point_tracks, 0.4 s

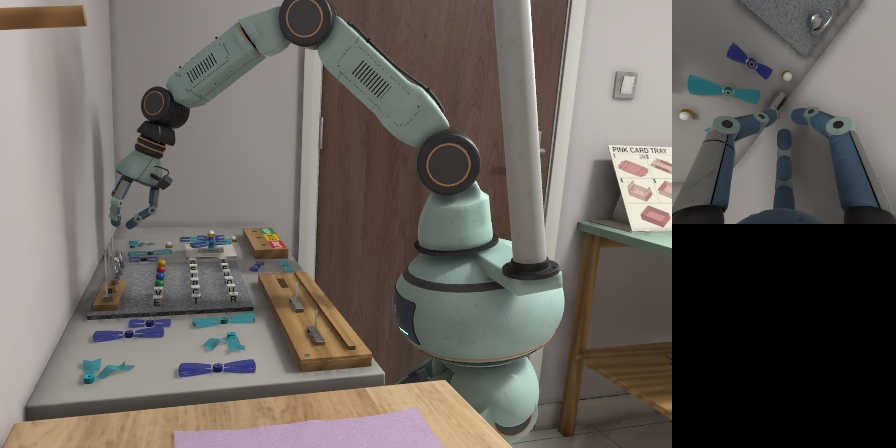R -450 -9 1147, -39 92 7, -85 -33 -41, 20, tips 0 -18 147, 16 9 147, -15 9 146. Base. Camera 314, 4 -98 -19
0: (141.7, 165.7, 1.138)
1: (130.4, 221.6, 1.155)
2: (111.2, 215.3, 1.139)
3: (0.000, -0.018, 0.147)
4: (0.016, 0.009, 0.147)
5: (-0.015, 0.009, 0.146)
base: (0.000, 0.000, 0.000)

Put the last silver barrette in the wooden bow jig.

0: (135.9, 178.0, 1.158)
1: (123.6, 232.6, 1.173)
2: (104.9, 225.9, 1.160)
3: (0.000, -0.018, 0.146)
4: (0.016, 0.009, 0.146)
